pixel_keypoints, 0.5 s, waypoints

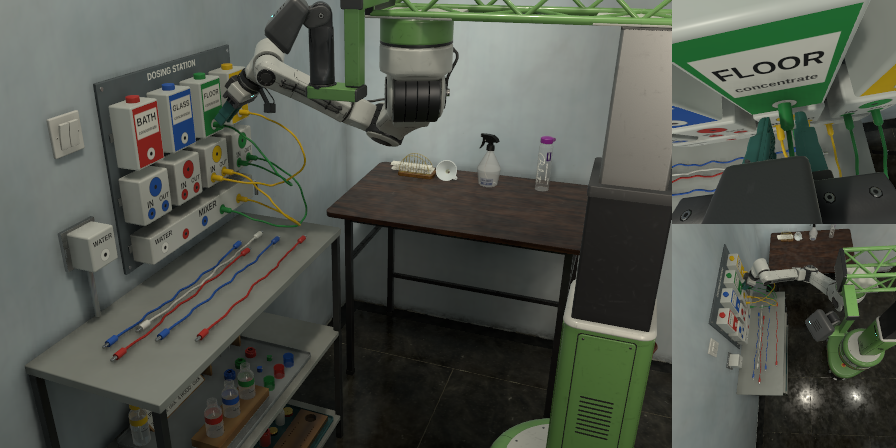R -300 -285 1816, -60 59 55, 39 -38 84, 23. Base. Camera 842, -2 -91 -40

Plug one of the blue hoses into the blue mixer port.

R412309449382363444389356447 B500500500
